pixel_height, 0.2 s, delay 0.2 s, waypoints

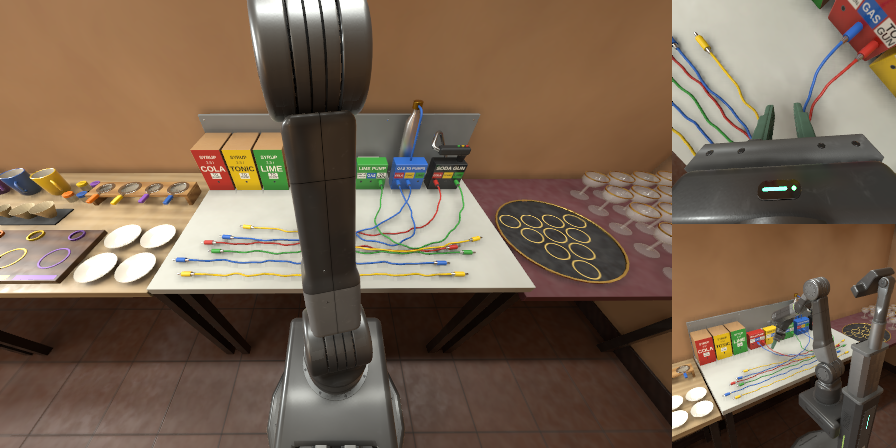R -96 497 596, -33 91 25, 61 0 80, 27. Base. Head 0 46. Camera 600, 0 72 70, 100 0 0

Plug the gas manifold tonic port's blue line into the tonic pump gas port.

R278208094500477500500 B500500501
